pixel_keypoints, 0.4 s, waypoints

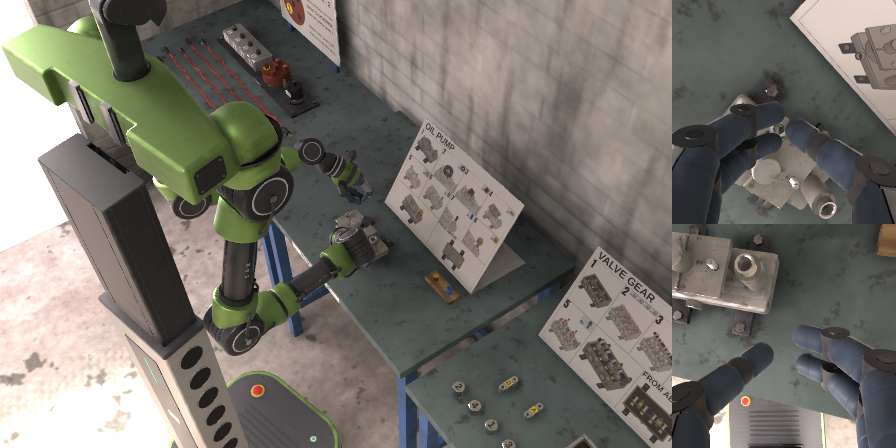R 66 80 1973, 32 27 91, 75 51 -42, 14, tips 0 -16 146, 12 15 147, -12 15 147. L 73 -75 2130, 38 51 77, 88 7 -47, 1, tips 0 10 145, 12 -8 146, -12 -8 146. Base. Camera 2517, -8 -66 -75

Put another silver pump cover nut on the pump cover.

R510527500518537501530550499t500500500i500500500m500500500 L521454475529496477525496473t500493497i500508497m500507497 B500500500
